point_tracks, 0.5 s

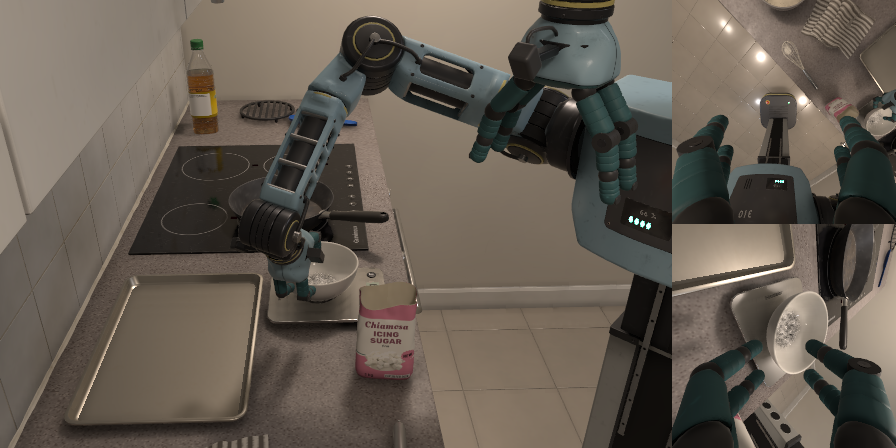R -55 79 1104, 16 33 93, 17 -94 31, 44, tips 19 -30 131, 19 30 131, -19 30 131, -19 -30 131. L 202 -58 617, 1 87 49, -73 -33 60, 112, tips 19 66 131, 19 -66 131, -19 -66 131, -19 66 131. Camera 733, -1 -87 -49
0: (286.0, 248.7, 0.992)
1: (298.9, 288.1, 1.094)
2: (305.8, 251.8, 1.113)
3: (0.019, -0.030, 0.131)
4: (0.019, 0.030, 0.131)
5: (-0.019, 0.030, 0.131)
6: (-0.019, -0.030, 0.131)
10: (570.6, 32.1, 0.559)
11: (488.5, 143.4, 0.657)
12: (618.4, 181.8, 0.578)
13: (0.019, 0.066, 0.131)
14: (0.019, -0.066, 0.131)
15: (-0.019, -0.066, 0.131)
16: (-0.019, 0.066, 0.131)

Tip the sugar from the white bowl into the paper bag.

0: (289.1, 257.4, 1.009)
1: (302.2, 292.0, 1.113)
2: (307.7, 262.6, 1.129)
3: (0.019, -0.023, 0.131)
4: (0.019, 0.025, 0.131)
5: (-0.019, 0.025, 0.131)
6: (-0.019, -0.025, 0.131)
10: (570.6, 32.1, 0.559)
11: (488.4, 143.4, 0.657)
12: (618.1, 181.9, 0.578)
